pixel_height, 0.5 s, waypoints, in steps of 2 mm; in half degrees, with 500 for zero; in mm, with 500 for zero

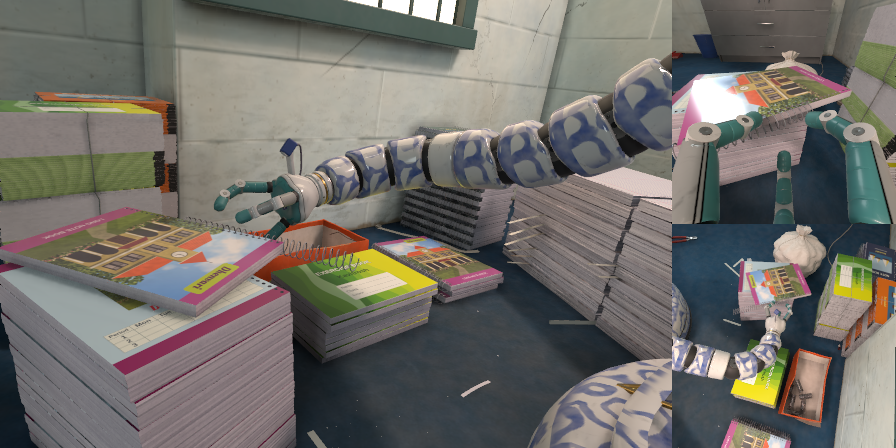R -135 230 639, -73 21 -66, -50 48 71, 56, tips 0 -36 147, 31 18 147, -31 18 147. Camera 480, 3 33 94, 100 -9 0

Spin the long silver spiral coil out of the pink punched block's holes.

R235209134499500500499t500500500i500500500m500500500
